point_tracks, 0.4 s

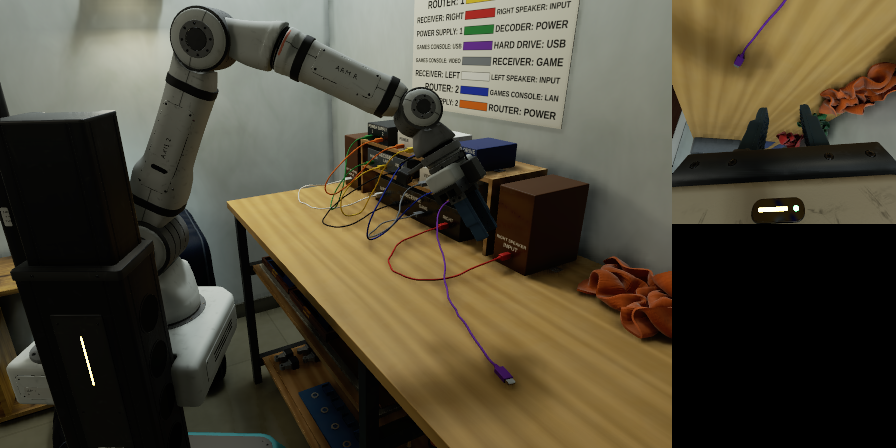R 249 7 770, 50 87 -1, 56 -32 76, 38. Base. Camera 491, -3 -93 -36
0: (447.3, 165.2, 0.771)
1: (477.7, 232.8, 0.748)
2: (488.5, 221.6, 0.792)
base: (0.000, 0.000, 0.000)

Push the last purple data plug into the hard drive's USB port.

0: (463.1, 211.1, 0.729)
1: (484.8, 287.5, 0.698)
2: (506.1, 275.4, 0.731)
